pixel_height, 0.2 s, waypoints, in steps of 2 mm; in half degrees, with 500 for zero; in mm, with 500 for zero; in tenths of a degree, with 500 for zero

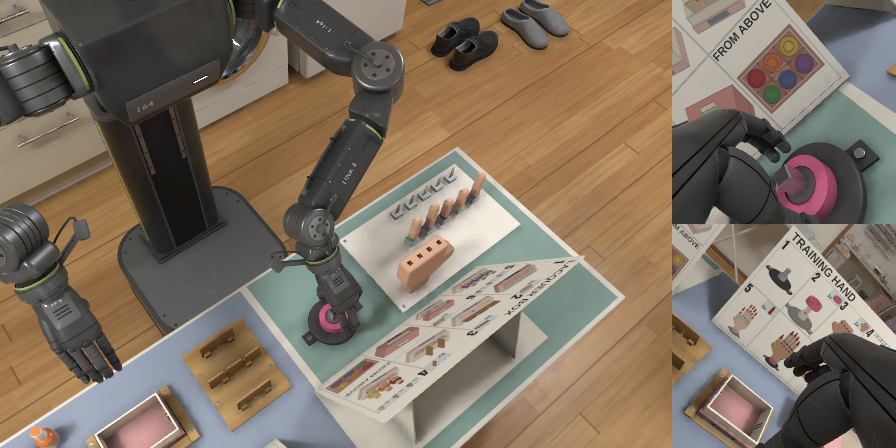R -310 835 317, 0 100 0, 62 0 -78, 81, tips 13 -10 103, 18 89 104, 3 90 105, -11 90 102, -24 88 86. L 39 1036 456, 0 100 0, -62 0 78, 58, tips 13 -4 104, 20 -74 105, 5 -74 105, -9 -34 55, -18 -33 50. Base. Camera 1880, 3 85 53, 100 -4 0

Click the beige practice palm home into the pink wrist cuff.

R096341522500500500500 L340301447500500500501t500500500i500500500m500500500r500500500l500499500 B500500500
